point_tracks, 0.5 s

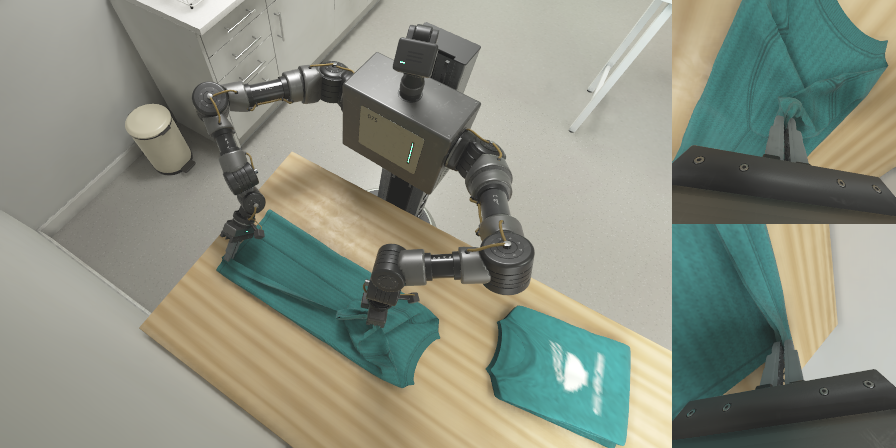R -345 105 1208, -41 87 28, -39 11 -92, 4. L 110 256 1062, -2 51 86, -20 84 -50, 4. Base. Camera 1937, -1 -46 -89
0: (240.7, 223.2, 1.175)
1: (230.5, 254.9, 1.219)
2: (225.7, 256.3, 1.197)
10: (378.9, 299.2, 0.959)
11: (373.1, 317.4, 1.056)
12: (374.4, 309.3, 1.068)
base: (0.000, 0.000, 0.000)

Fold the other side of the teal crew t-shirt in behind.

0: (237.4, 224.4, 1.159)
1: (228.2, 255.8, 1.208)
2: (224.0, 257.4, 1.190)
10: (378.0, 298.9, 0.897)
11: (369.9, 321.4, 0.988)
12: (372.1, 313.8, 1.001)
base: (0.000, 0.000, 0.001)
